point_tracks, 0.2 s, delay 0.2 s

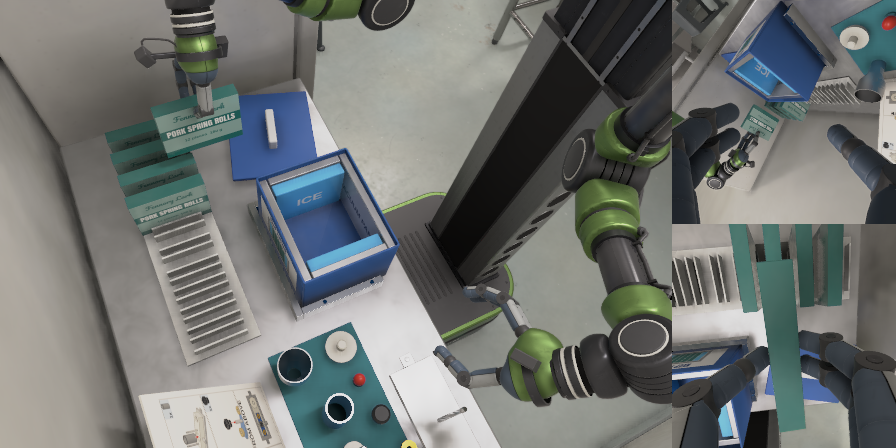R -233 -202 866, -25 43 87, -41 -86 31, 19, tips 0 -18 145, 12 18 146, -12 18 146. L 174 141 732, -62 -30 72, -50 86 -7, 74, tips 0 46 146, 12 -45 147, -12 -45 147. Base. Camera 1823, 9 -45 -89
0: (195.5, 48.4, 0.762)
1: (198.3, 110.1, 0.860)
2: (190.5, 91.5, 0.872)
3: (0.000, -0.018, 0.145)
4: (0.012, 0.018, 0.146)
5: (-0.012, 0.018, 0.146)
10: (536.7, 367.0, 0.646)
11: (443.0, 353.6, 0.729)
12: (475.8, 294.7, 0.736)
13: (0.000, 0.046, 0.146)
14: (0.012, -0.045, 0.147)
15: (-0.012, -0.045, 0.147)
base: (0.000, 0.000, 0.000)

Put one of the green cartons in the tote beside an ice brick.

0: (259.7, 86.7, 0.745)
1: (254.1, 142.4, 0.844)
2: (248.6, 130.2, 0.852)
3: (0.000, -0.006, 0.140)
4: (0.012, 0.008, 0.142)
5: (-0.012, 0.009, 0.143)
10: (536.9, 367.2, 0.646)
11: (443.0, 353.9, 0.729)
12: (476.1, 294.6, 0.736)
13: (0.000, 0.047, 0.146)
